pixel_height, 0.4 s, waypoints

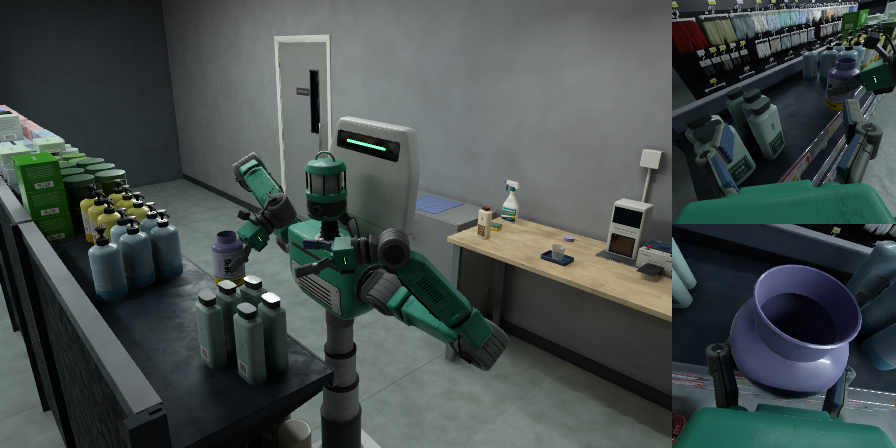R -310 557 1227, -68 50 -54, -63 0 78, 84. L -90 464 1043, -99 14 9, 8 -8 99, 116. Base. Camera 1109, 0 34 94, 100 1 0

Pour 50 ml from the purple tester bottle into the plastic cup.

R223261554500500500490 L298256646 B463505529
